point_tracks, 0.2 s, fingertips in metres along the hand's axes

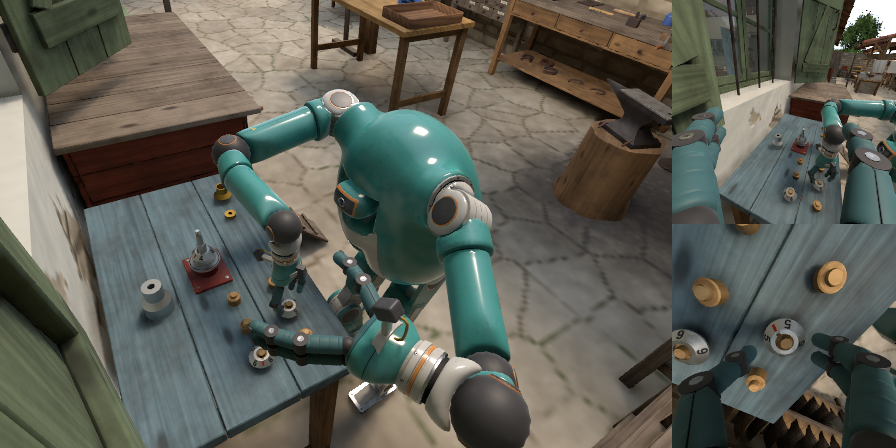R -116 179 966, -5 74 67, 40 -61 69, 60, tips 0 -39 146, 12 38 147, -12 38 147. L -37 87 492, -78 -41 47, 62 -52 59, 126, tips 0 75 145, 12 -74 147, -12 -74 147. Base. Camera 852, 6 -73 -68
0: (285.2, 264.0, 0.885)
1: (278.8, 309.6, 0.938)
2: (294.7, 285.3, 0.994)
3 thumb: (0.000, -0.039, 0.146)
4 index: (0.012, 0.038, 0.147)
5 middle: (-0.012, 0.038, 0.147)
10: (387.2, 347.9, 0.435)
11: (341.2, 259.9, 0.534)
12: (261.7, 334.5, 0.449)
13 thumb: (0.000, 0.075, 0.145)
14 index: (0.012, -0.074, 0.147)
15 middle: (-0.012, -0.074, 0.147)
base: (0.000, 0.000, 0.000)

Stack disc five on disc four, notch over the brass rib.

0: (285.5, 265.1, 0.887)
1: (278.9, 310.6, 0.940)
2: (295.1, 286.2, 0.995)
4 index: (0.012, 0.039, 0.147)
5 middle: (-0.012, 0.039, 0.147)
10: (386.8, 347.7, 0.435)
11: (341.0, 259.7, 0.534)
12: (261.4, 334.3, 0.449)
